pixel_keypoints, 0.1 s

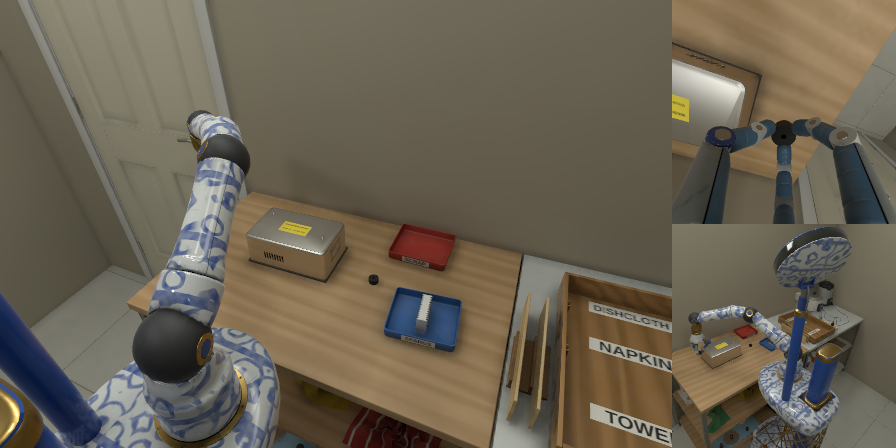R -325 -53 1189, 6 79 61, -82 -30 48, 23, tips 0 -20 146, 17 9 145, -17 10 146. Base. Camera 828, -5 -80 -60

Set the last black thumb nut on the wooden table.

R369432504382488506376482502t500509496i490494495m511493494 B500500500
